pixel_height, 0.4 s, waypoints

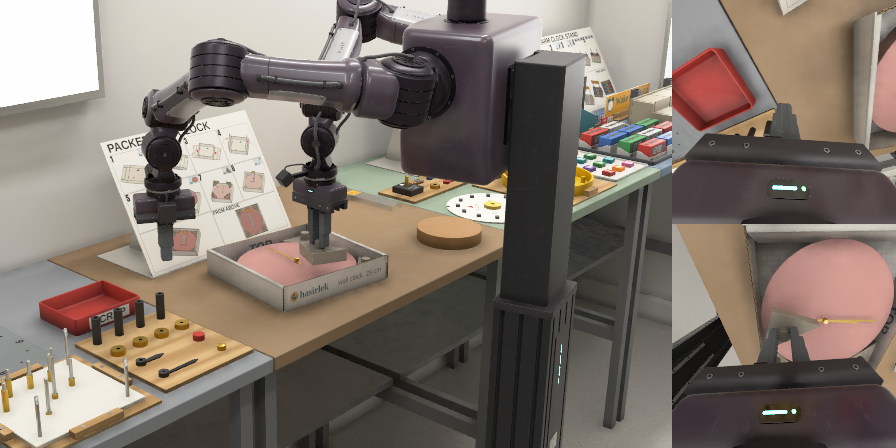R -26 695 1867, 0 100 0, -71 0 71, 17. L -320 699 1792, 0 100 0, 95 0 32, 0. Base. Camera 802, 0 33 94, 100 -1 0

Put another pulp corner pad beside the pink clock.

R319238107500500500483 L166252103 B447511516
